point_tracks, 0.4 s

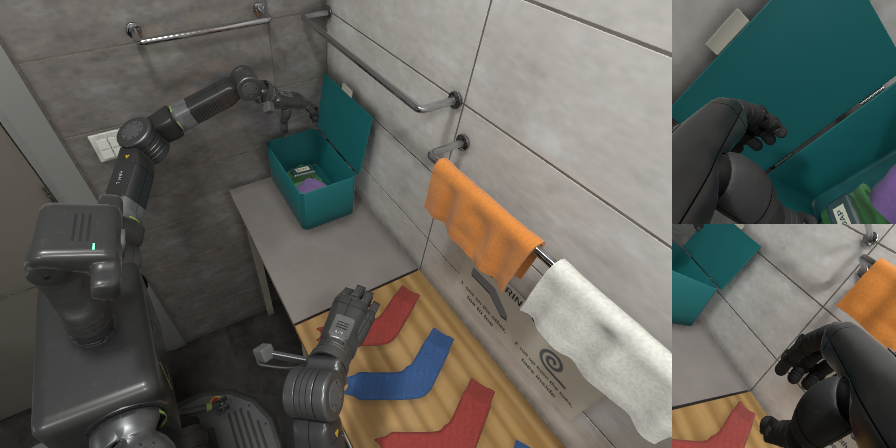R 26 177 755, 21 19 96, 31 -94 12, 41, tips 14 19 124, 21 75 125, 4 75 125, -12 75 121, -28 77 109. L -106 -295 1170, 16 57 80, -88 45 -14, 79, tips 15 1 125, 21 -93 125, 4 -94 125, -12 -95 121, -28 -96 107. Base. Camera 1755, 0 -69 -73
0: (336.1, 315.6, 0.639)
1: (343.7, 327.9, 0.751)
2: (353.1, 297.8, 0.758)
3: (0.014, 0.019, 0.124)
4: (0.021, 0.075, 0.125)
5: (0.004, 0.075, 0.125)
6: (-0.012, 0.075, 0.121)
7: (-0.028, 0.077, 0.109)
10: (290.2, 92.9, 1.073)
11: (285.5, 132.9, 1.162)
12: (314.7, 119.5, 1.177)
13: (0.015, 0.001, 0.125)
14: (0.021, -0.093, 0.125)
15: (0.004, -0.094, 0.125)
16: (-0.012, -0.095, 0.121)
17: (-0.028, -0.096, 0.107)
base: (0.000, 0.000, 0.000)

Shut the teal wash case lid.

0: (336.2, 315.7, 0.639)
1: (343.8, 328.0, 0.751)
2: (353.2, 297.8, 0.758)
3: (0.015, 0.019, 0.124)
10: (290.5, 89.3, 1.061)
11: (290.8, 129.1, 1.155)
12: (316.9, 114.6, 1.162)
13: (0.015, -0.004, 0.125)
14: (0.021, -0.089, 0.125)
15: (0.004, -0.090, 0.125)
16: (-0.012, -0.091, 0.122)
17: (-0.028, -0.094, 0.108)
